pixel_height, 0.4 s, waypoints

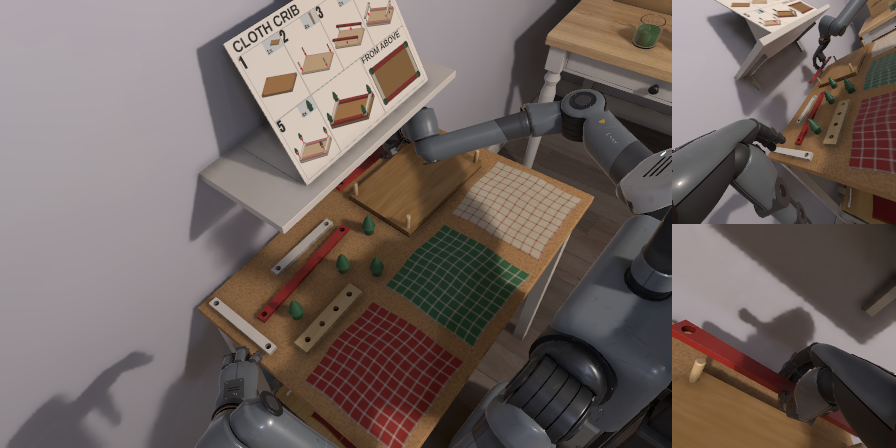R 42 978 1040, -9 99 9, -61 -12 78, 20, tips 15 47 119, 27 82 125, 6 85 124, -13 38 60. L -235 911 360, -3 97 26, 17 26 -95, 96, tips 17 13 122, 29 -106 123, 6 -107 125, -18 -107 121. Base. Camera 1058, -7 77 63, 100 9 0

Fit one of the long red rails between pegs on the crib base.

R390148079500500500485t501506497i499495500m500496499r500500501 L255386147 B500500500
